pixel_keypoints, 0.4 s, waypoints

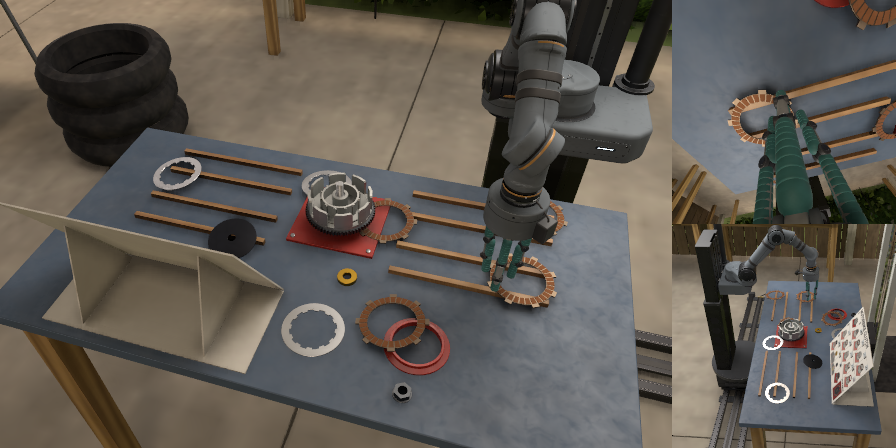R 307 94 1095, 1 72 70, -98 13 -11, 40. Base. Camera 893, -2 -71 -70

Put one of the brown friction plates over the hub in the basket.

R668517515672578515642584516
